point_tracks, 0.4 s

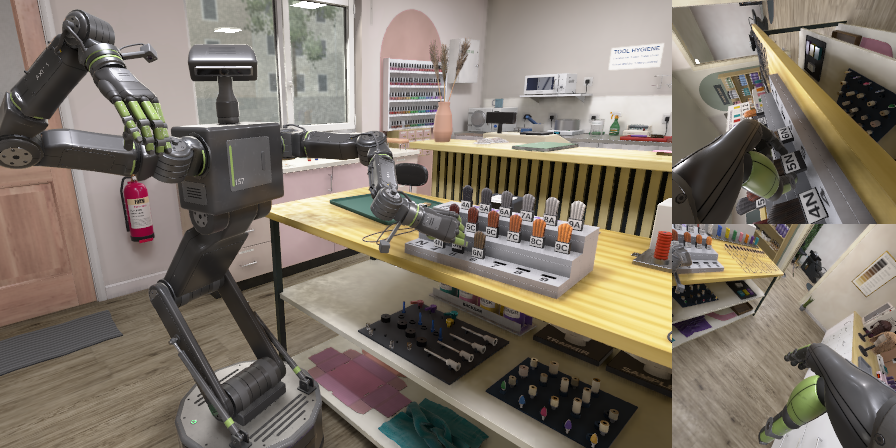R -345 -141 759, 2 96 28, 81 15 -57, 96, tips 15 -12 123, 21 106 124, 4 106 125, -13 107 122, -28 104 102. L 316 47 1097, 64 32 69, -68 -18 71, 15, tips 15 -26 124, 15 -68 125, 6 -44 66, -10 -42 59, -21 -40 54. Base. Camera 421, -2 -96 -28
0: (134.1, 74.7, 0.725)
1: (127.5, 143.6, 0.792)
2: (163.0, 146.4, 0.726)
3: (0.015, -0.012, 0.123)
4: (0.021, 0.106, 0.124)
5: (0.004, 0.106, 0.125)
6: (-0.013, 0.107, 0.122)
7: (-0.028, 0.104, 0.102)
10: (433.7, 226.6, 1.014)
11: (449.7, 239.7, 1.110)
12: (461.7, 242.6, 1.085)
13: (0.015, -0.026, 0.124)
14: (0.015, -0.068, 0.125)
15: (0.006, -0.044, 0.066)
16: (-0.010, -0.042, 0.059)
17: (-0.021, -0.040, 0.054)
base: (0.000, 0.000, 0.000)

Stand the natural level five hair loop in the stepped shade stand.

0: (134.0, 74.7, 0.725)
1: (127.4, 143.6, 0.792)
2: (162.9, 146.4, 0.726)
10: (433.5, 230.0, 1.016)
11: (452.1, 243.4, 1.107)
12: (458.8, 245.1, 1.092)
13: (0.015, -0.031, 0.123)
14: (0.016, -0.064, 0.124)
17: (-0.021, -0.041, 0.053)
